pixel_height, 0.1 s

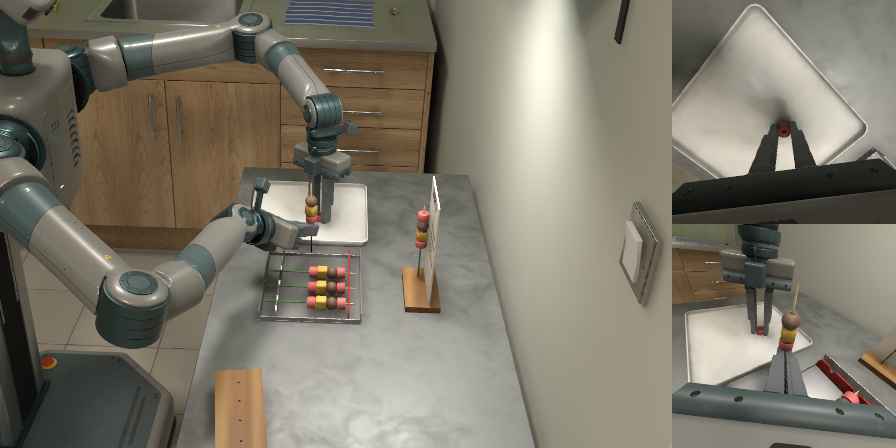R -25 945 1548, 56 44 71, 79 0 -62, 2. L -6 987 1682, 0 100 0, 79 0 -62, 21. Base. Camera 1005, 2 51 86, 100 -3 0

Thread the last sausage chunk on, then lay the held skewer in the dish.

R310229059500500500498 L320214018500500500499 B500500500
